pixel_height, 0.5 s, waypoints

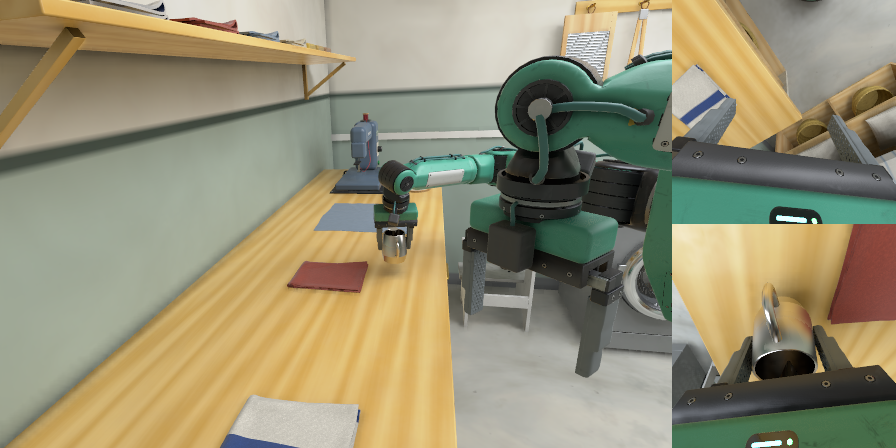R 137 439 1035, 0 97 26, -100 -1 1, 67. L 170 236 335, 0 100 0, 53 0 -85, 110. Camera 522, -2 34 94, 100 5 0

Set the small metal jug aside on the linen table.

R399239062500500500490 L523326285500500500500
